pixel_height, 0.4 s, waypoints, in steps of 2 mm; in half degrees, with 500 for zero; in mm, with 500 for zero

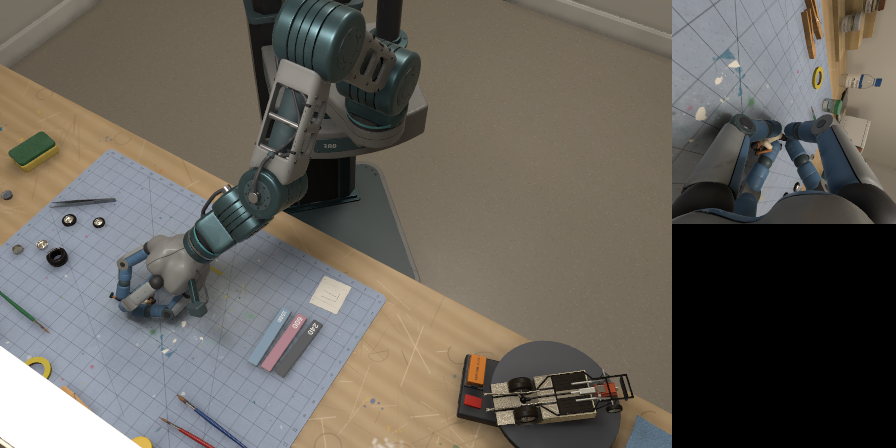R -336 922 496, -75 61 -23, -63 -56 54, 14, tips 0 -17 157, 14 0 155, 0 16 156, -20 0 157. Camera 1758, 0 82 57, 100 0 0

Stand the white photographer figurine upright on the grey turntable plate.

R126290433500500500497t500503499i500500500m500499499r504500498
